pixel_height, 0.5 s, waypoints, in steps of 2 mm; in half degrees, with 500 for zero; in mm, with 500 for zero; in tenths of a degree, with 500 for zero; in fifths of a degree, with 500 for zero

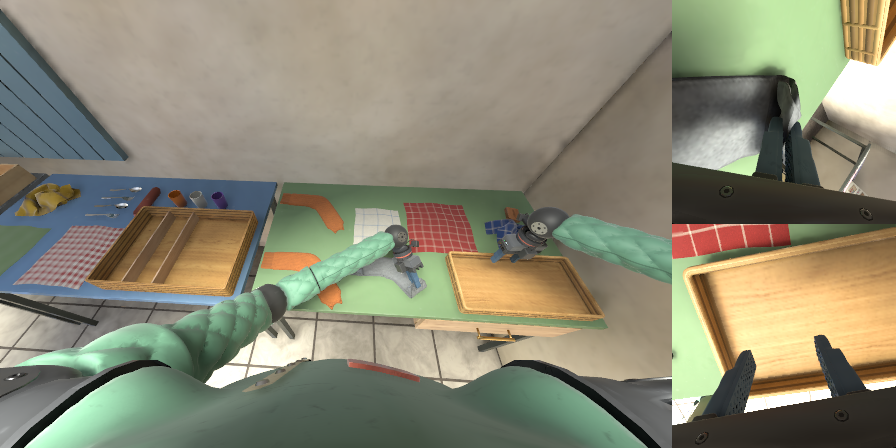R 589 704 385, 0 100 0, 100 0 0, 58. L 306 830 346, 41 67 -62, 37 -75 -55, 5. Base. Head 0 52. Camera 1667, 0 79 61, 100 1 0

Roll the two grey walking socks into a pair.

L412282413497501498495 B500500500
